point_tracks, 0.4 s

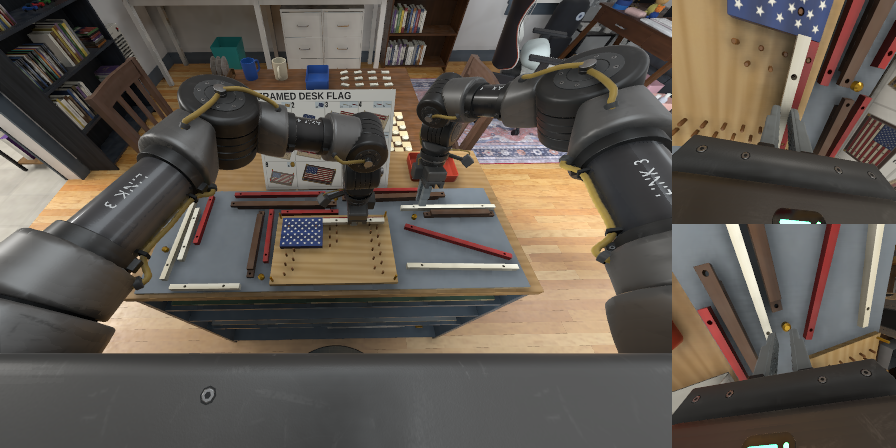R 253 -72 712, 1 75 66, 2 66 -75, 17. L 51 -15 692, 0 45 89, -2 -89 45, 12. Base. Head 0 56. Camera 631, 0 -56 -83
0: (430.8, 161.2, 0.633)
1: (418.7, 194.9, 0.726)
2: (422.3, 202.3, 0.698)
10: (356.2, 194.4, 0.585)
11: (352.5, 212.8, 0.699)
12: (353.1, 222.7, 0.685)
base: (0.000, 0.000, 0.000)
head: (0.000, 0.980)

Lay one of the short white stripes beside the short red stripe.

10: (355.4, 192.2, 0.601)
11: (352.4, 215.9, 0.707)
12: (352.8, 221.7, 0.696)
